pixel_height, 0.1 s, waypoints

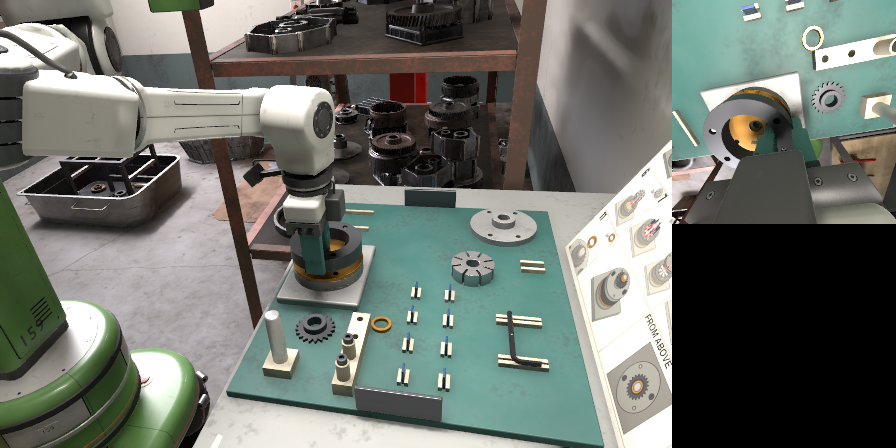R -62 429 609, 0 100 0, -23 0 -97, 24. Base. Camera 507, -4 52 85, 100 8 0

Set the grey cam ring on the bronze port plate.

R318264067500500501476 B500500500
